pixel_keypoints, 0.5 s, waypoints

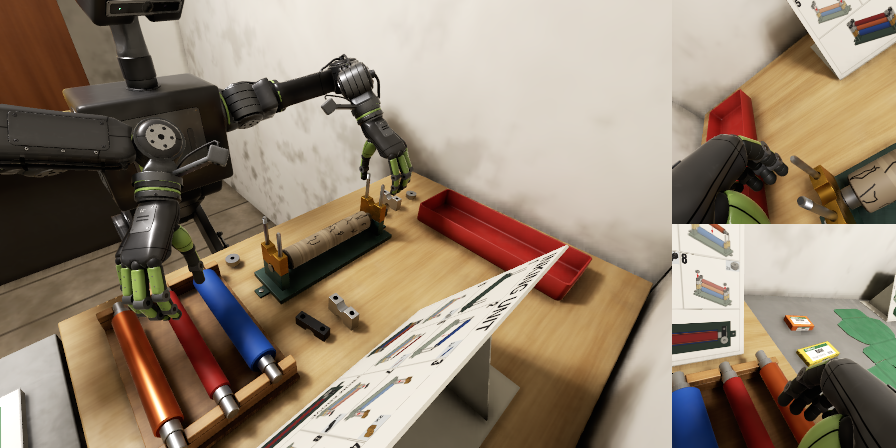R -223 102 483, 22 86 47, -15 51 -85, 60, tips 15 9 125, 21 84 125, 4 84 125, -13 85 121, -27 87 109. L 101 -99 759, -3 80 60, -72 -44 53, 74, tips 15 -2 125, 21 -92 125, 4 -92 125, -13 -92 122, -28 -94 108. Base. Camera 1321, 3 -80 -60

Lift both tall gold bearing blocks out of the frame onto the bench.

R352467551384540564378592564t500496500i500504500m500504500r500504500l500504500 L545369476522432482556457474t500500500i500500500m500500500r500500500l500500500 B500500500
